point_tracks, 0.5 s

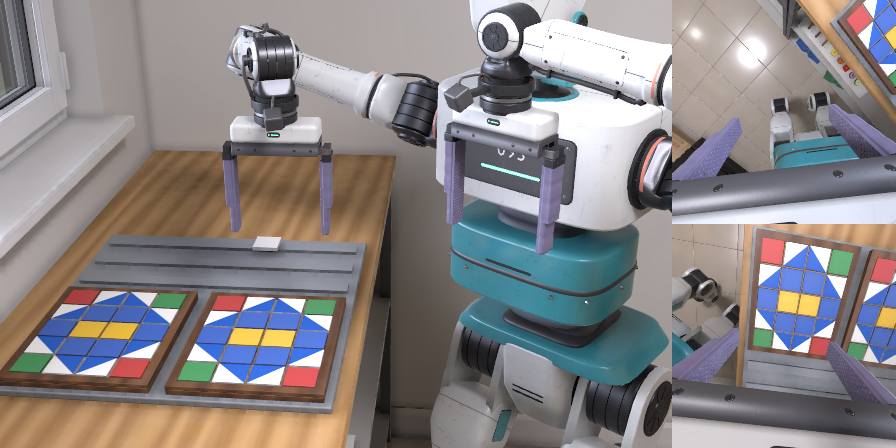R -85 0 1412, 2 91 41, -99 -3 11, 128. L 212 5 1203, 2 91 41, -73 -27 63, 128. Base. Camera 787, -2 -91 -41
0: (276.3, 149.0, 1.363)
1: (327.5, 224.2, 1.404)
2: (232.7, 221.3, 1.421)
10: (502.2, 140.3, 1.153)
11: (451.4, 212.3, 1.249)
12: (546.4, 243.1, 1.156)
base: (0.000, 0.000, 0.000)

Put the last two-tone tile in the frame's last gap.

0: (276.2, 148.6, 1.364)
1: (327.5, 223.5, 1.405)
2: (232.8, 220.8, 1.422)
10: (502.1, 140.4, 1.153)
11: (451.3, 212.4, 1.249)
12: (546.4, 243.1, 1.156)
